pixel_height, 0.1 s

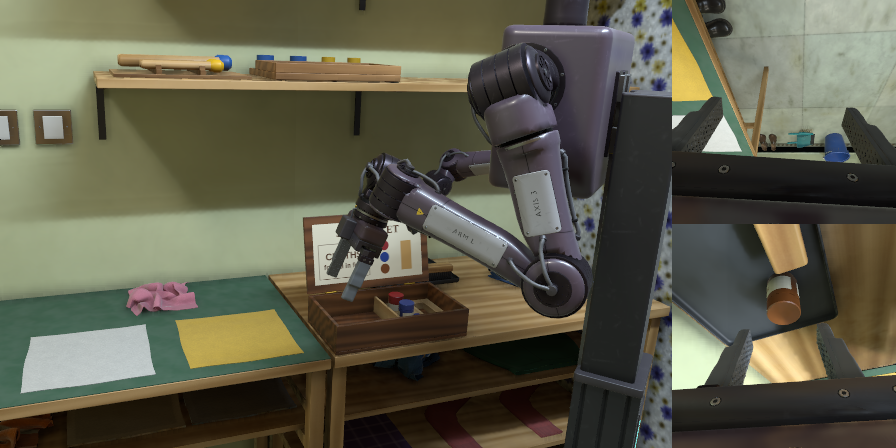R 211 554 1761, -43 90 -4, 7 -1 -100, 58. L 25 408 1079, -37 92 -9, 22 0 -97, 110. Base. Camera 662, 1 27 96, 100 -4 0

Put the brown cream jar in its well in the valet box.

R400247106501500501493 L340280254 B500500500
